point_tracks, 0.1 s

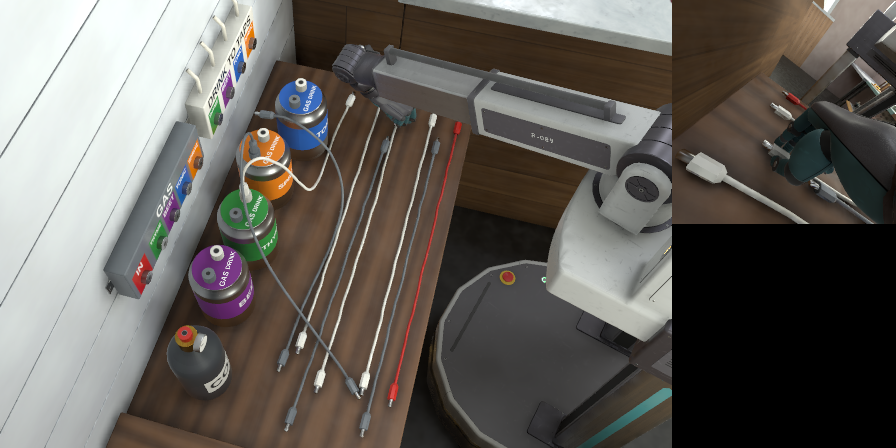R 160 -266 1736, 8 43 90, 96 23 -19, 11, tips 15 33 122, 23 60 122, 5 59 123, -8 29 71, -16 30 61. Base. Camera 2155, 0 -49 -87
0: (399.0, 88.2, 1.627)
1: (392.6, 115.9, 1.738)
2: (404.6, 118.3, 1.733)
3: (0.015, 0.033, 0.122)
4: (0.023, 0.060, 0.122)
5: (0.005, 0.059, 0.123)
6: (-0.008, 0.029, 0.071)
7: (-0.016, 0.030, 0.061)
base: (0.000, 0.000, 0.000)

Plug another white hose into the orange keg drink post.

0: (398.6, 88.1, 1.628)
1: (394.4, 116.2, 1.738)
2: (402.1, 117.7, 1.734)
3: (0.017, 0.055, 0.112)
4: (0.022, 0.050, 0.119)
5: (0.005, 0.047, 0.117)
6: (-0.008, 0.028, 0.066)
7: (-0.016, 0.030, 0.059)
